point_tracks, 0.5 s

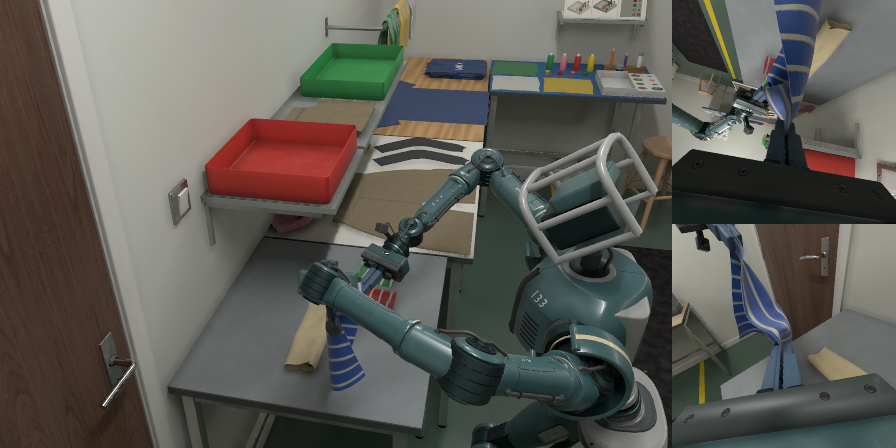R 62 158 1480, -62 66 -44, -75 -33 57, 2. L -4 125 1294, 11 10 99, -99 -4 12, 2. Base. Camera 1095, -3 -86 -51
0: (390.0, 254.8, 1.532)
1: (364.6, 290.7, 1.474)
2: (357.5, 287.1, 1.486)
10: (325.5, 282.6, 1.175)
11: (327.8, 282.5, 1.295)
12: (338.2, 283.0, 1.293)
base: (0.000, 0.000, 0.000)

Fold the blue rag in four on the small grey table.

0: (388.2, 236.6, 1.542)
1: (377.3, 277.6, 1.477)
2: (369.3, 275.9, 1.484)
10: (343.3, 295.7, 1.170)
11: (345.9, 291.7, 1.291)
12: (355.4, 292.3, 1.288)
